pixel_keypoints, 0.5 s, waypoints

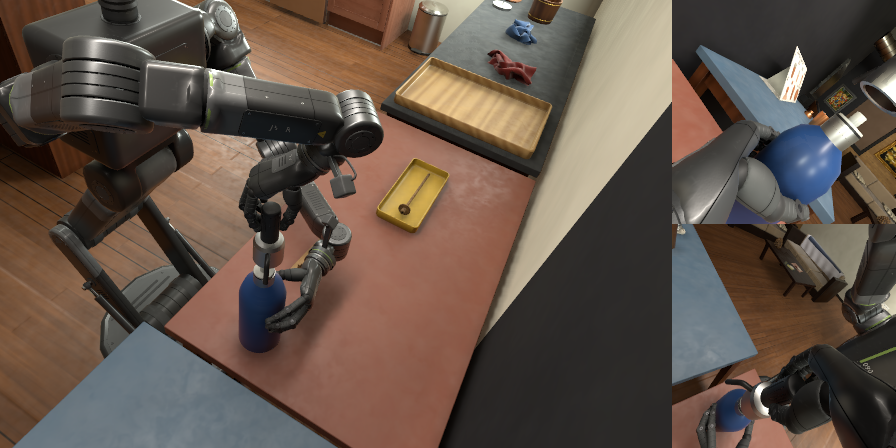R -107 -2 738, -15 67 73, -99 -6 -16, 23, tips 16 27 125, 22 67 126, 4 63 125, -13 59 121, -28 60 110. L -143 152 905, -93 24 -29, -37 -72 59, 85, tips 16 1 125, 21 -99 126, 4 -98 125, -13 -98 121, -27 -94 107. Base. Camera 918, 15 -67 -72

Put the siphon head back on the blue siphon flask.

R433442539437520533421518536t500506498i500494498m500499500 L484587500423585495435639505t500453494i500522502m500513500r501506501l500498499 B500500500
